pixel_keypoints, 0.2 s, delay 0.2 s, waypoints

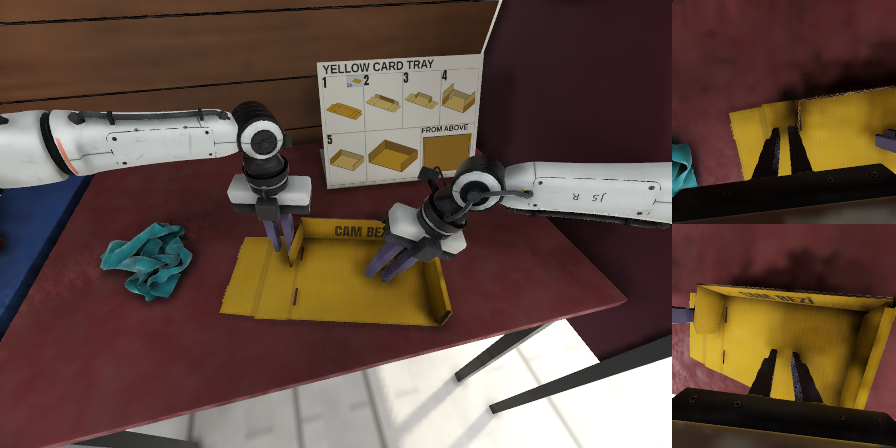R 86 97 548, -40 59 70, 91 29 28, 26. L -108 42 568, 0 66 75, 100 3 -3, 15. Base. Head 0 49. Camera 497, 0 -66 -75

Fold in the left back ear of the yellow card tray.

R579527517533570514555580515 L472467501486529500466528500 B500500500 E500500
